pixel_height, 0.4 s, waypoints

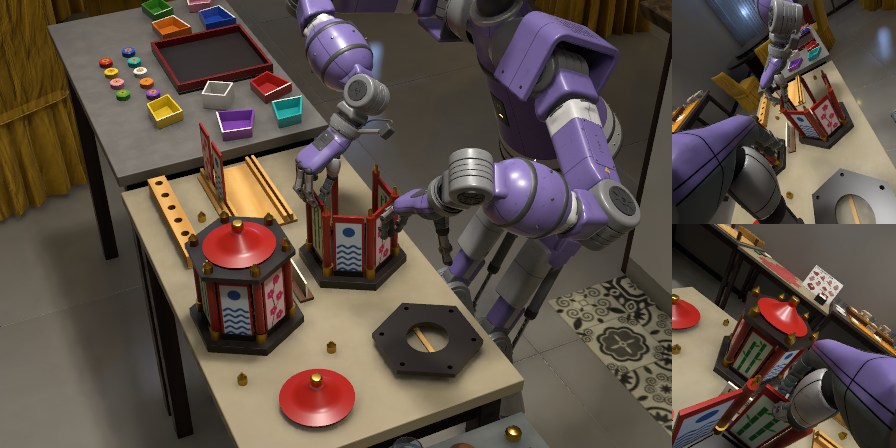R -55 1134 1539, -6 100 -5, -87 -8 -49, 0, tips 17 43 123, 22 58 125, 5 57 124, -10 40 66. L 124 1047 1291, 0 100 0, 69 0 -72, 96, tips 15 12 123, 21 -106 124, 4 -106 125, -13 -107 122. Base. Camera 1270, -1 61 79, 100 2 0

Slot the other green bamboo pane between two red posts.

R318204120501501499500t500515493i499493498m500494497r500500500 L420241224500499500500 B500500500
